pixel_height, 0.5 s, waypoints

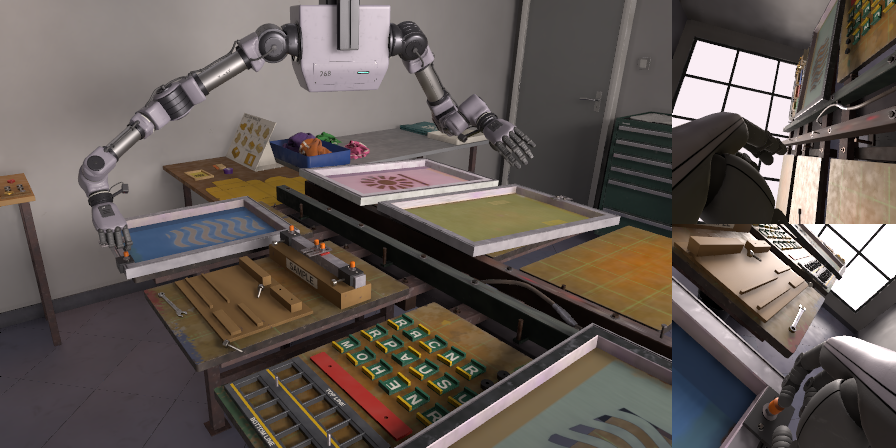R -610 609 1356, 0 100 0, 64 0 -77, 7, tips 15 31 108, 22 62 110, 5 43 74, -11 40 66, -27 37 59. L 515 386 1465, 62 74 -28, 13 26 96, 96, tips 15 12 123, 26 -105 124, 5 -106 125, -16 -106 122, -40 -102 103. Base. Camera 668, 0 36 93, 100 0 0

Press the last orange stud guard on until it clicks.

R121251053500500500501t500499500i499500500m500501499r500500500l500500500 L515161282 B500500500
